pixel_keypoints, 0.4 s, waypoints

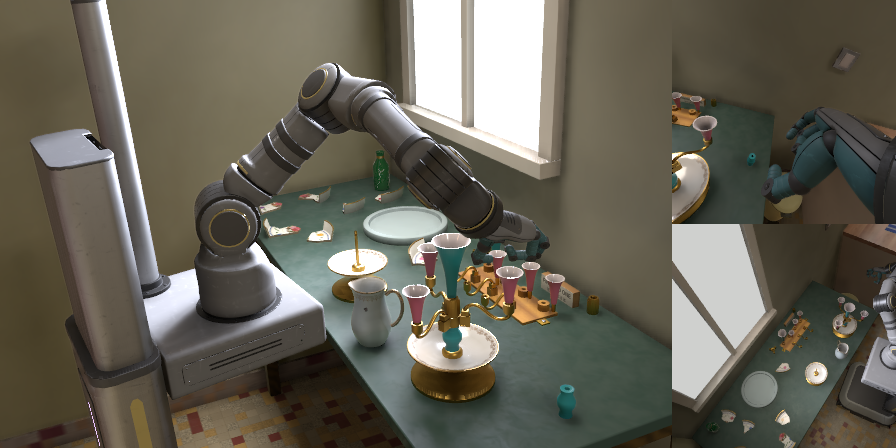R 240 53 956, 7 67 74, 100 -7 -2, 26, tips 13 13 90, 13 66 91, 5 36 62. Base. Camera 761, -7 -92 -38

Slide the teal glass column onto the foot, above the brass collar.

R725572586691650573722644579t500500500i500500500m500500499 B500500500
